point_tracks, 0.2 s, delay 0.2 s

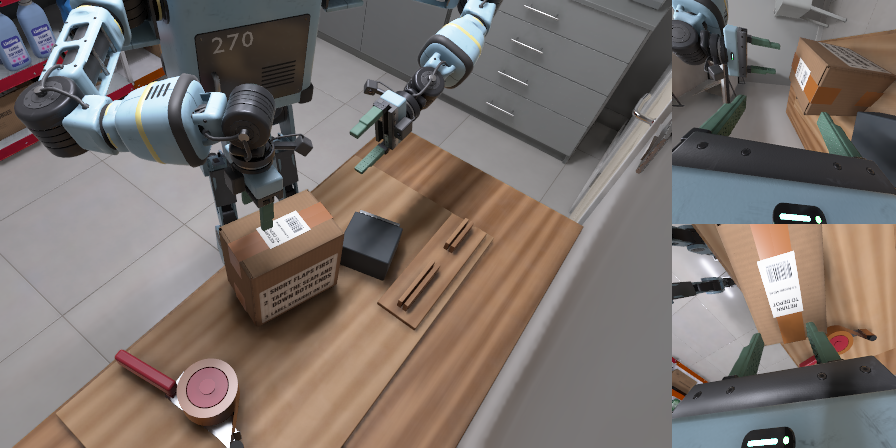R -141 -25 844, -8 62 78, 56 67 -48, 60. L 47 -146 937, -66 68 -32, 12 51 85, 100. Base. Camera 938, 8 -62 -78
0: (252.0, 160.0, 0.750)
1: (245.5, 194.5, 0.863)
2: (267.0, 224.2, 0.824)
10: (396.5, 112.8, 0.975)
11: (360.8, 168.0, 0.988)
12: (356.3, 128.7, 0.886)
base: (0.000, 0.000, 0.000)

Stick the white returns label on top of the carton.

0: (222.3, 150.8, 0.714)
1: (214.6, 180.8, 0.836)
2: (246.4, 226.9, 0.778)
10: (396.4, 113.0, 0.975)
11: (360.7, 168.1, 0.988)
12: (356.1, 128.9, 0.886)
